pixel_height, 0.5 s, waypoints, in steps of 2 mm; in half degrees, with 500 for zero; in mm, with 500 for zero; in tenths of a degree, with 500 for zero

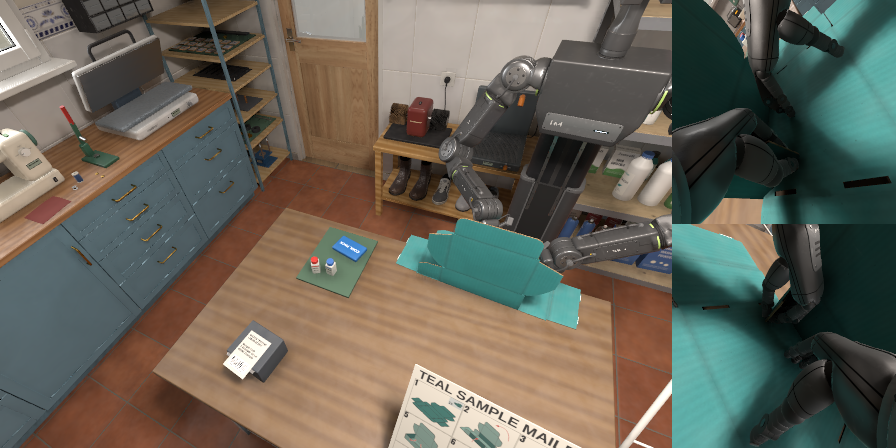R 404 965 699, 0 100 7, -8 7 -99, 81, tips 13 -10 103, 18 89 104, 3 91 105, -11 90 102, -24 88 86. L 459 968 611, -2 99 -10, 100 1 -10, 0, tips 15 -34 103, 14 -43 104, 4 -43 103, -10 -43 101, -23 -44 91. Base. Camera 1832, -6 71 70, 100 9 0

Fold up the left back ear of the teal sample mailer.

R480261444502499499500t500501500i500500500m502501501r500500500l500500500 L509292427516500502500t502473485i503513494m500505498r500502500l500500500 B500500500
